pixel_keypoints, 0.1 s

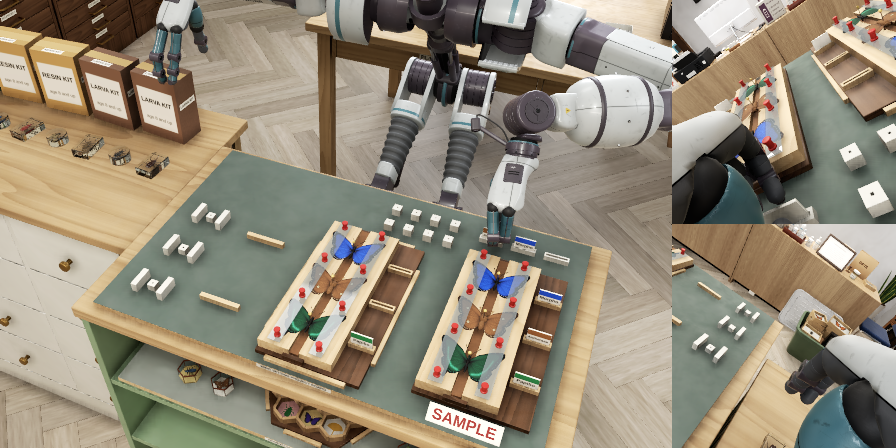R -327 -356 1521, 0 74 67, -38 62 -69, 119, tips 21 -14 152, 30 130 154, 6 130 155. L 318 27 1396, -3 81 58, 26 -55 79, 5, tips 24 -40 133, 27 -77 135, 8 -54 93. Base. Camera 988, 0 -74 -67

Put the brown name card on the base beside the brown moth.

Rt500500500i500500500 L666443500657514498656523502t500496500i500505501m500500500 B500500500
